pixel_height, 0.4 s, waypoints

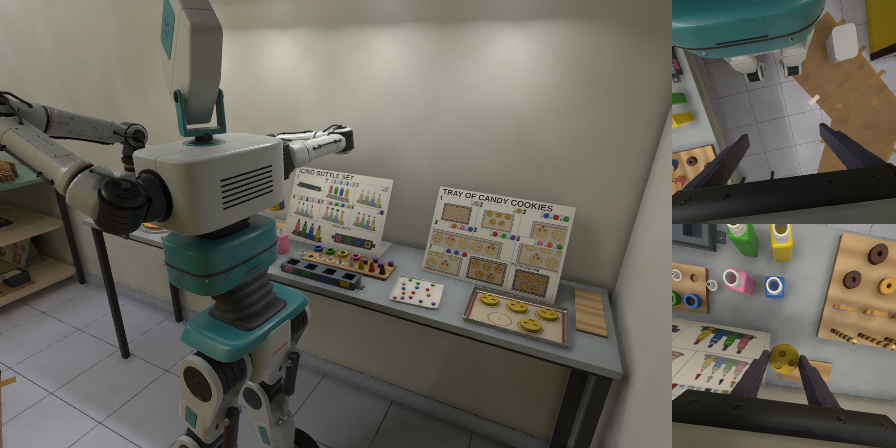R -243 553 1562, 3 100 8, -89 -1 45, 54. L -532 444 1067, 0 100 0, -53 0 -85, 128. Base. Camera 688, 0 38 93, 100 -1 0

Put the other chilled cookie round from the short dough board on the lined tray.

R288202164499500500496 L147225244500500500500 B500500500
